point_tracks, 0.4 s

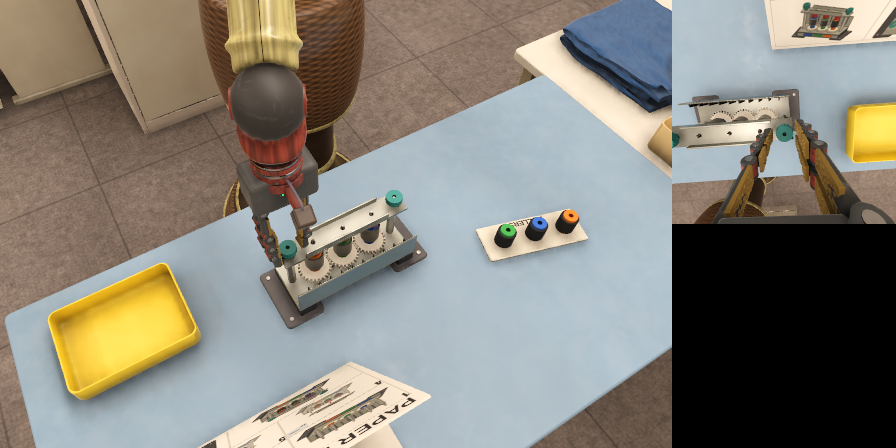R -73 27 795, 0 57 82, -88 39 -27, 36. Base. Camera 817, 0 -57 -82
0: (279.6, 191.9, 0.696)
1: (303.1, 233.7, 0.803)
2: (269.1, 248.8, 0.788)
base: (0.000, 0.000, 0.000)

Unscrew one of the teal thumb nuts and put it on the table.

0: (279.9, 191.4, 0.697)
1: (297.9, 236.4, 0.801)
2: (274.8, 246.1, 0.791)
